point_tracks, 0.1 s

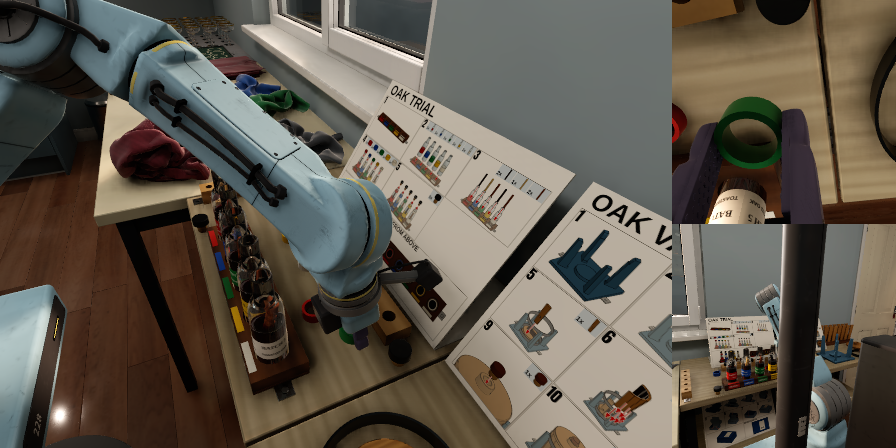R 29 144 472, 14 75 65, 42 55 -72, 35. Base. Camera 477, 1 -80 -60
0: (346.2, 273.9, 0.394)
1: (348.1, 319.8, 0.492)
2: (368.4, 353.2, 0.452)
base: (0.000, 0.000, 0.000)

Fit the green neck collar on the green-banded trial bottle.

0: (347.2, 236.1, 0.364)
1: (355.4, 302.8, 0.449)
2: (363.4, 315.0, 0.435)
